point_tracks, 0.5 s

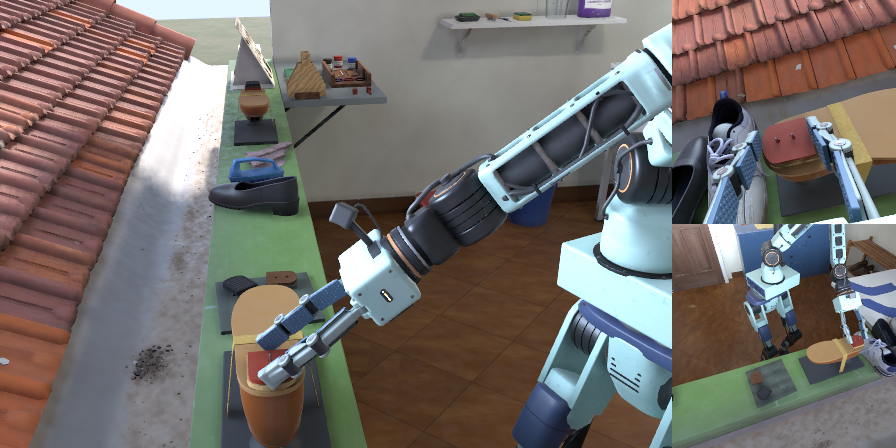R -70 152 812, -78 61 14, -13 -38 91, 61. Base. Camera 609, -2 -92 -39
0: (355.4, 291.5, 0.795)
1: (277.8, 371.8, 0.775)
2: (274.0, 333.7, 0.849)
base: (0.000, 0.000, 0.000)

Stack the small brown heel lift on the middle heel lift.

0: (355.5, 291.3, 0.794)
1: (277.9, 374.4, 0.770)
2: (274.0, 331.0, 0.854)
